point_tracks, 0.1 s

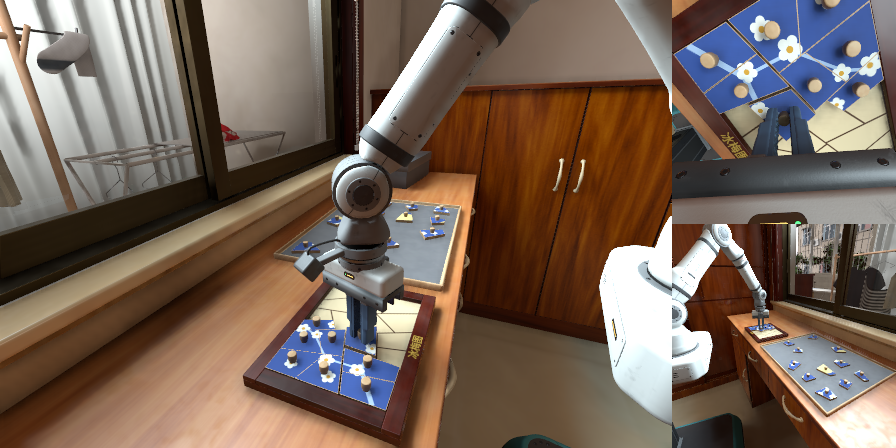R 39 161 480, 4 93 37, -71 -24 67, 11. Camera 369, -3 -93 -37
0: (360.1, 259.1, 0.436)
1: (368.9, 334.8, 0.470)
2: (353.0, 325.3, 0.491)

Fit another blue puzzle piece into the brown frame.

0: (359.6, 261.4, 0.436)
1: (365.5, 335.2, 0.474)
2: (355.2, 328.9, 0.488)
